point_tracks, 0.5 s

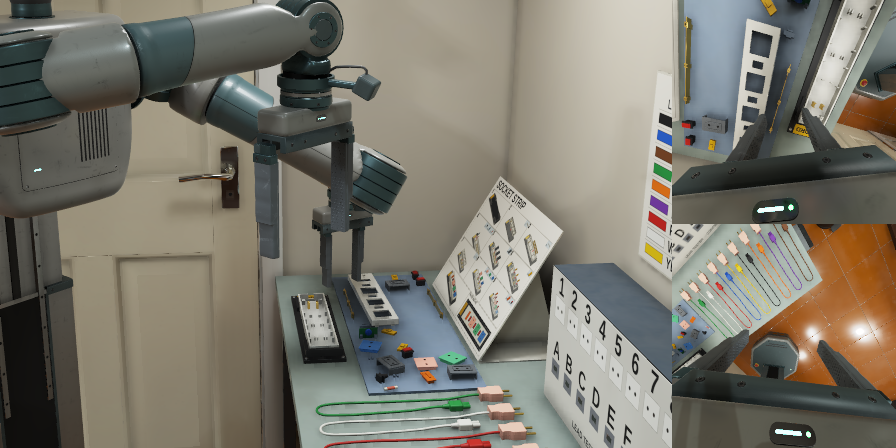R -38 13 1203, -1 95 30, -62 23 -75, 128. L 12 119 2098, -2 95 31, -85 15 -51, 65. Base. Camera 803, 1 -96 -30
0: (305.1, 140.1, 1.168)
1: (341.1, 219.7, 1.259)
2: (266.1, 247.4, 1.147)
10: (341.6, 225.1, 2.061)
11: (324.1, 280.2, 2.077)
12: (356.7, 273.3, 2.120)
base: (0.000, 0.000, 0.000)

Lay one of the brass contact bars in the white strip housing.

0: (305.1, 140.2, 1.168)
1: (341.0, 219.8, 1.259)
2: (266.1, 247.4, 1.148)
10: (345.9, 227.4, 2.089)
11: (326.5, 279.2, 2.119)
12: (364.4, 277.8, 2.129)
